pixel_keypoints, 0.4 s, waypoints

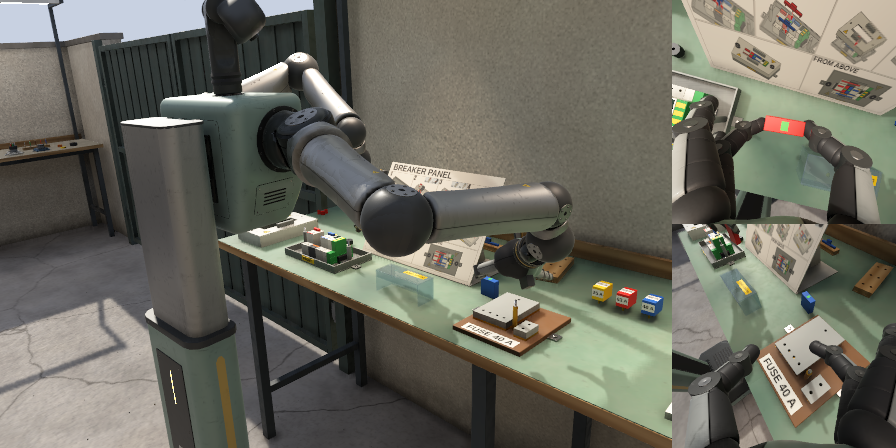R 340 101 1140, -9 32 94, 99 -10 13, 58, tips 0 -38 145, 23 103 129, 0 37 146, -23 103 129. L 134 6 1513, 36 71 60, 78 13 -62, 37, tips 0 29 144, 23 -80 145, 0 -26 146, -23 -78 145. Base. Camera 603, -6 -95 -29

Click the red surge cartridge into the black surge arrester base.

R684548500642573500679567501t500499500i500501500m500500500r500500500 L521450527535496541520496525t500468487i500499500m500546475r500500500 B500500500
